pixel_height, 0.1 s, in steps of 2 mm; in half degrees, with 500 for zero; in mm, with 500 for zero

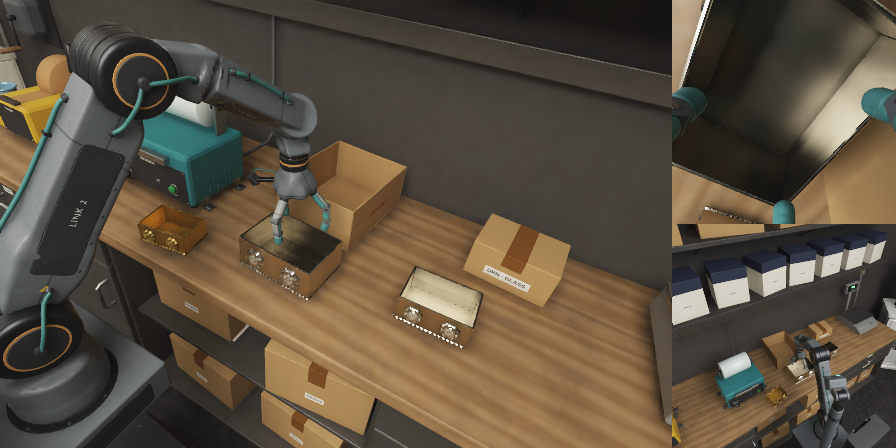R -37 560 706, 7 100 -5, 53 1 85, 112, tips 0 -64 147, 55 32 147, -55 32 146. Camera 1557, 6 61 79, 100 -10 0

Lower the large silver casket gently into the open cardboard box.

R297227493499500499499t500500500i500500500m500500500
